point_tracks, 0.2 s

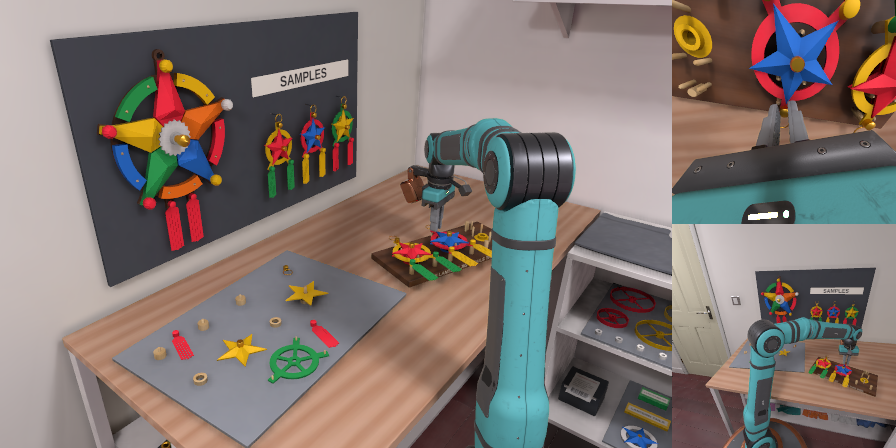R 281 4 1448, 0 90 44, -59 35 -73, 13. Camera 708, -1 -90 -44
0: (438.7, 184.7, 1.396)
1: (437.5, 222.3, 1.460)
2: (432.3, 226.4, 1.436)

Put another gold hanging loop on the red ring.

0: (438.5, 184.9, 1.396)
1: (438.6, 221.6, 1.466)
2: (431.0, 227.6, 1.431)
